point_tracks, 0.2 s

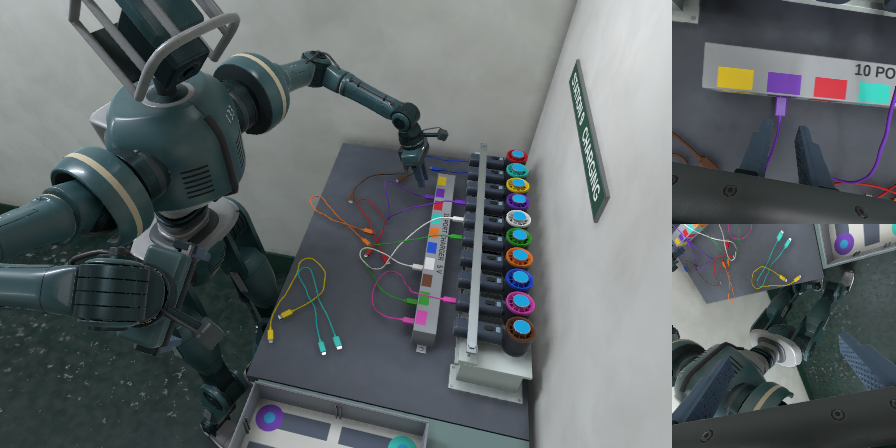R -205 101 680, 4 17 98, -29 94 -15, 110. L 254 -129 1450, 32 76 57, -36 65 -67, 25. Base. Camera 1012, -1 -72 -69
0: (149.4, 294.2, 0.562)
1: (201.2, 251.4, 0.689)
2: (169.2, 343.1, 0.670)
10: (412.5, 143.9, 1.382)
11: (420.1, 183.3, 1.435)
12: (423.9, 174.2, 1.465)
base: (0.000, 0.000, 0.000)

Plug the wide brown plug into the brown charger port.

0: (149.4, 294.1, 0.562)
1: (201.2, 251.3, 0.690)
2: (169.1, 343.0, 0.670)
10: (402.2, 131.2, 1.373)
11: (407.0, 172.8, 1.421)
12: (415.5, 165.1, 1.446)
